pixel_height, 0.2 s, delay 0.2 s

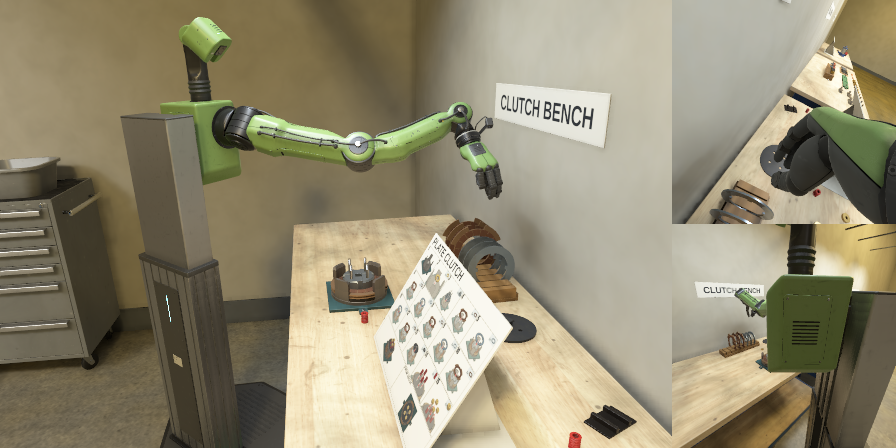R 396 347 1247, 21 98 3, 13 0 -99, 13, tips 15 33 125, 24 61 125, 6 60 126, -10 40 66. Base. Camera 646, -2 32 95, 100 5 0

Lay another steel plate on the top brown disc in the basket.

R489206258500500500501t500500500m500500499r500501500 B500500500
